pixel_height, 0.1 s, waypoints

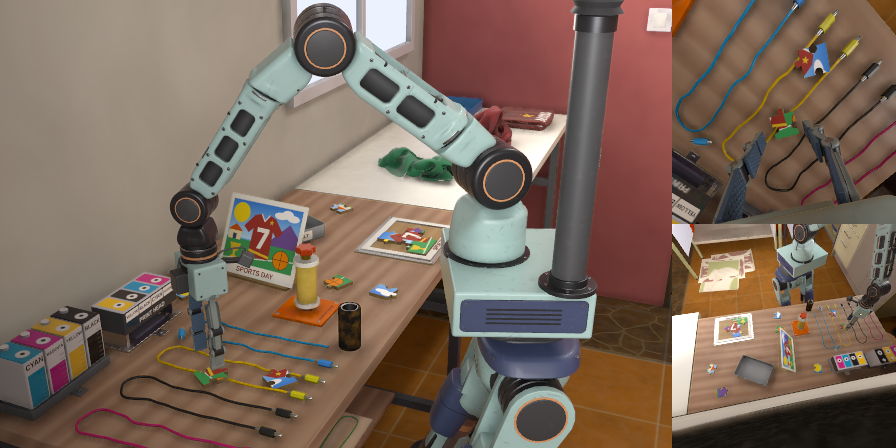R -241 731 1219, 0 100 0, 53 0 -85, 65. Base. Camera 795, 0 37 93, 100 1 0

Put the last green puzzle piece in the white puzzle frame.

R208350058500500501500
